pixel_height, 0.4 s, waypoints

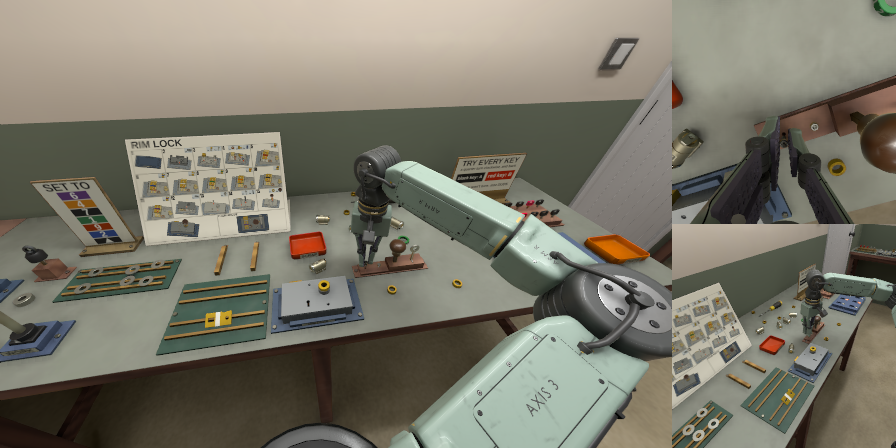R 79 444 434, 0 100 0, 98 0 -20, 8. Base. Camera 491, 0 61 79, 100 0 0

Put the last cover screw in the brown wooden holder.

R366258037500500500498 B500500500
